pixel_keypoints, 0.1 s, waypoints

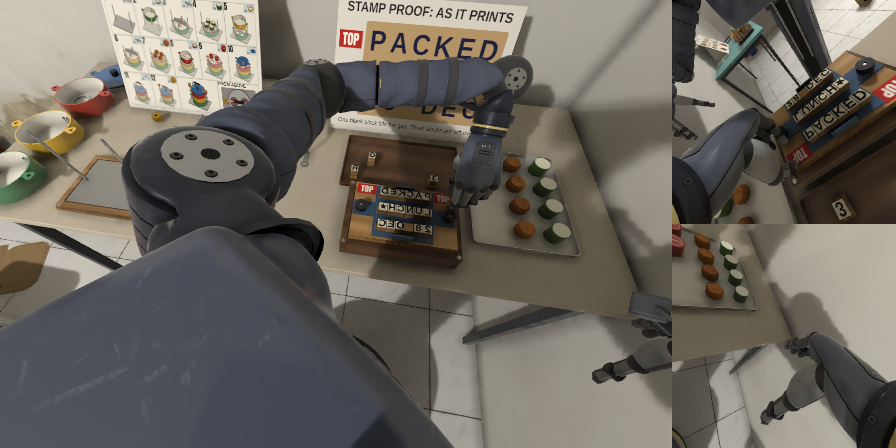R 420 184 398, 0 50 87, 83 -48 28, 96, tips 15 -12 123, 21 106 124, 4 106 125, -13 107 122, -28 104 102. L 240 -54 571, 0 50 87, 25 -84 48, 18, tips 16 -23 124, 15 -67 125, 6 -43 74, -10 -40 65, -21 -39 59. Base. Head 56 60. Camera 548, 0 -50 -87

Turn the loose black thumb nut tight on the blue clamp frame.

R874672500 L643402496617451499617476493t500500500i498490501m500500499r500500500l500500500 B500500500 E496499
